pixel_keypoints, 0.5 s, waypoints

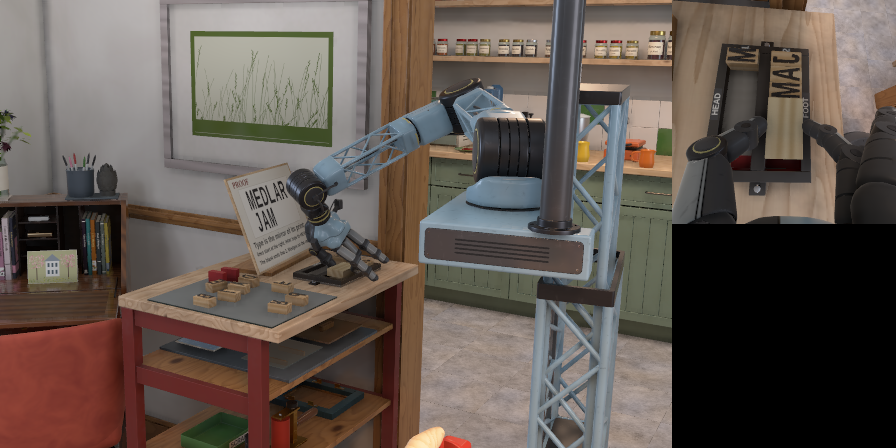R 15 107 2257, 32 70 64, 85 10 -52, 46, tips 0 -35 176, 30 119 162, 0 35 178, -30 114 165. Base. Camera 616, 1 -98 -21

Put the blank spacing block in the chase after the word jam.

R490512500493556501516560499t500496500i500501500m500503500r500501499 B500500500
